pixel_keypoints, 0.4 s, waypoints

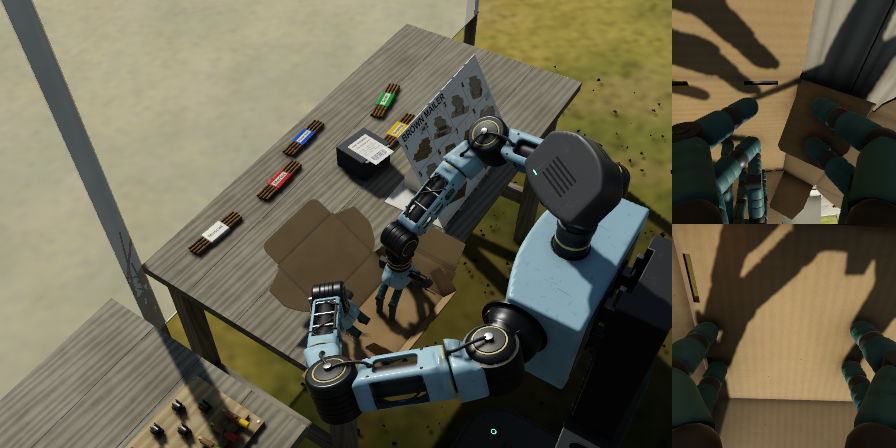R 158 183 1811, 5 66 75, -57 63 -52, 102, tips 19 -59 130, 19 60 131, -19 59 131, -19 -59 131. L 26 231 1727, 18 34 92, -83 -46 33, 40, tips 19 28 131, 19 -28 131, -19 -28 131, -19 26 130. Base. Camera 1495, -6 -66 -75

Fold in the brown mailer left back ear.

R562568504572589502551632506t499507502i500496501m500499501r500502500 L501624502499631502521652501t500500500i500500500m500500500r500501501 B500500500
